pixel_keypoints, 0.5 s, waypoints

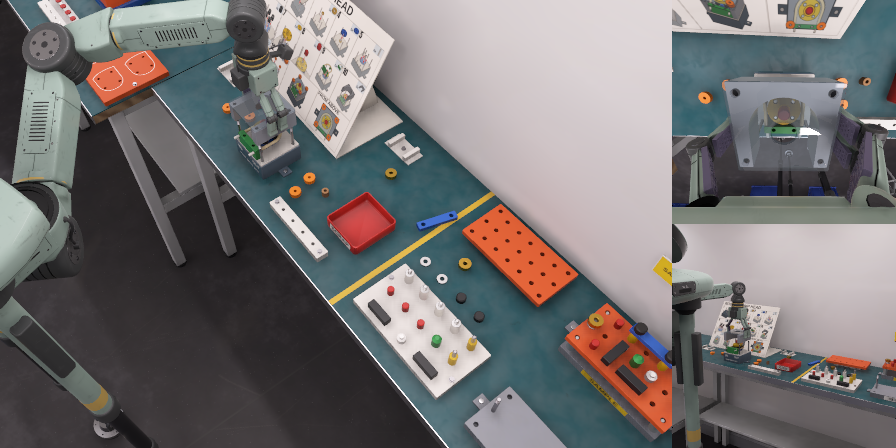R -155 -234 1372, 2 56 83, 60 66 -46, 103. Base. Camera 1144, -3 -56 -83

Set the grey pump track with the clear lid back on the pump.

R419274505412315503441361507 B500500500
